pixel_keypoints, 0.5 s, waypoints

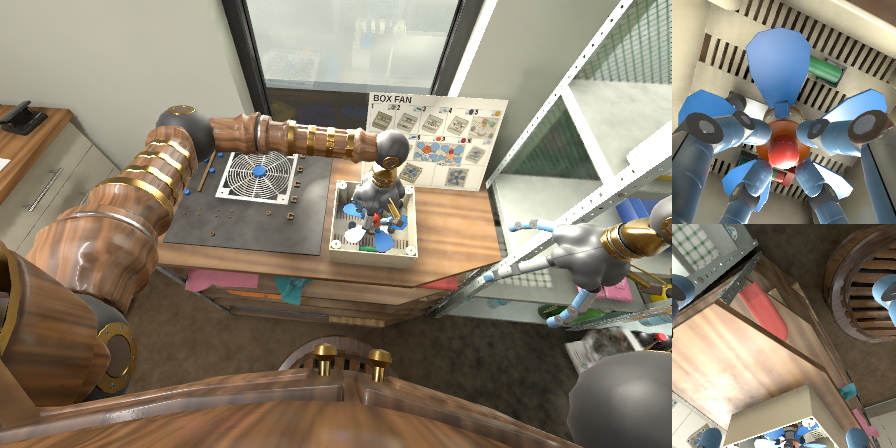R 449 107 637, -14 40 91, -98 8 -18, 195, tips 0 -110 179, 109 0 179, 0 109 179, -109 0 179. L 117 -22 856, 0 50 87, -46 77 -44, 38, tips 0 29 179, 29 0 179, 1 -29 178, -29 0 178. Base. Head 6 60. Camera 820, 0 -49 -87

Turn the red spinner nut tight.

R744546500734561500654577500t500500500i500500500m500500500r500500500 L543453501543500498531476503t500499500i500500500m500500500r500500499 B500500500 E499500
